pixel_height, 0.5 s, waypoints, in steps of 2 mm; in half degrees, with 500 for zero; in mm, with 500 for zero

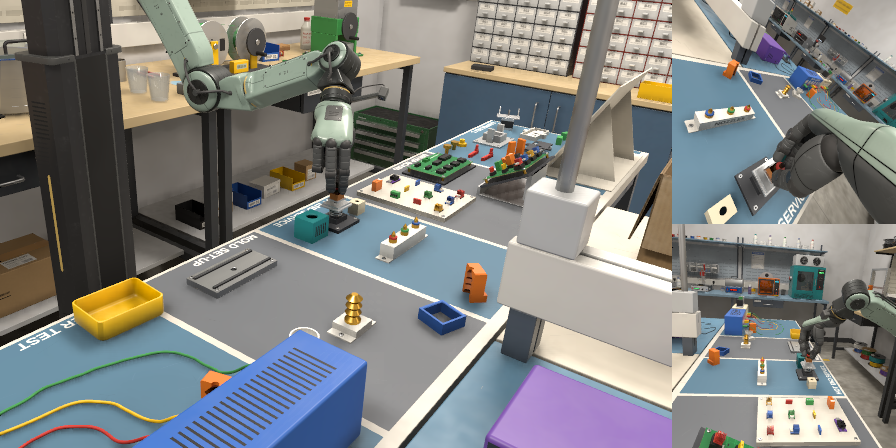R 30 442 1172, 1 100 -6, -11 -6 -99, 9, tips 19 39 149, 31 68 150, 8 68 150, -13 49 79. Camera 1412, 3 41 91, 100 -6 0

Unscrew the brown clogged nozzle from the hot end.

R337183485500532501491t502514496i498493498m499492497r500500496
